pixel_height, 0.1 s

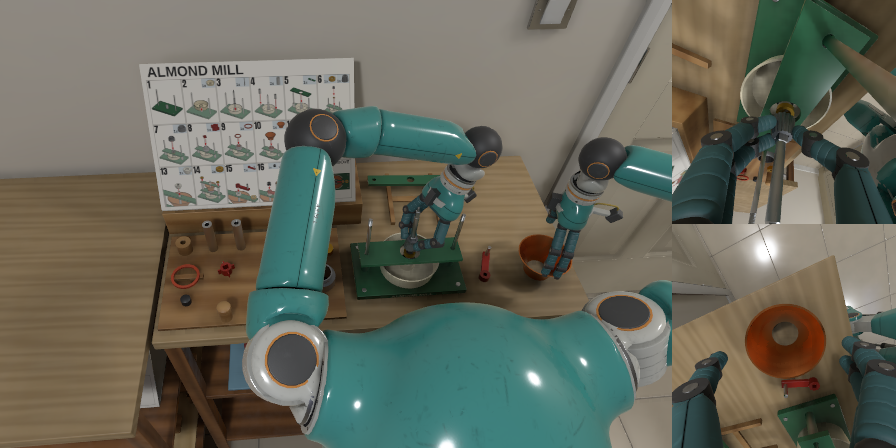R 459 799 619, -1 100 0, -25 0 -97, 126, tips 0 -73 146, 12 71 146, -12 71 146. L 175 785 616, -37 92 -14, 42 3 -91, 16, tips 0 17 145, 12 -16 146, -12 -16 146. Base. Camera 890, 2 77 64, 100 -2 0

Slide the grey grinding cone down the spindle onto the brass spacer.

R551243091t500501500i500500500m500500500 L413242090500496500485t500486494i500512496m500513495 B500500500
